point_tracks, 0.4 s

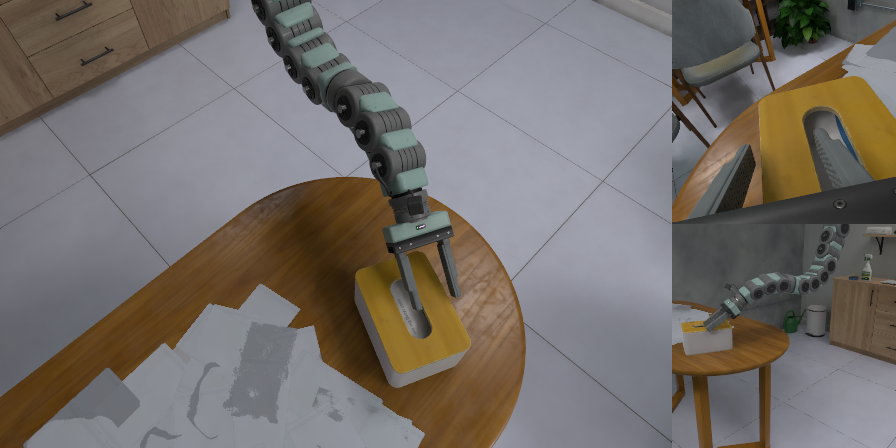R 178 129 843, 28 96 5, -94 28 -18, 64. Camera 896, 0 -54 -84
0: (416.4, 230.9, 0.837)
1: (455.3, 288.1, 0.851)
2: (412.8, 302.5, 0.836)

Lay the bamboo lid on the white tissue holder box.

0: (416.2, 228.4, 0.834)
1: (456.9, 285.3, 0.848)
2: (410.9, 300.8, 0.832)
